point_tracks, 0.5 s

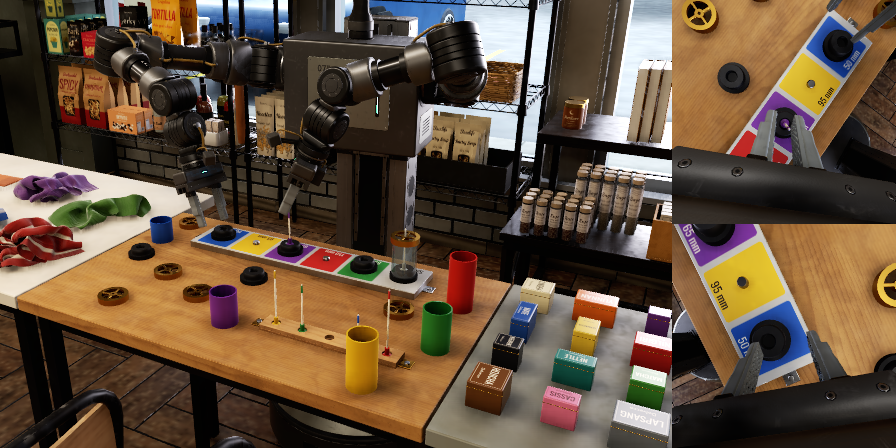R -282 -13 1602, 28 95 13, -65 28 -70, 53. L -108 -38 1501, -42 83 37, 7 -38 92, 18. Base. Camera 669, 1 -92 -38
0: (195.8, 166.7, 1.586)
1: (223.8, 212.9, 1.627)
2: (199.1, 221.7, 1.576)
10: (307.5, 157.2, 1.456)
11: (285.9, 202.2, 1.518)
12: (283.6, 208.7, 1.483)
base: (0.000, 0.000, 0.000)

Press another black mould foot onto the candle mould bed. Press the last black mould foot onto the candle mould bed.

0: (143.9, 168.3, 1.550)
1: (170.2, 218.7, 1.572)
2: (137.6, 224.5, 1.539)
10: (279.6, 183.3, 1.419)
11: (255.9, 229.4, 1.481)
12: (262.9, 243.0, 1.416)
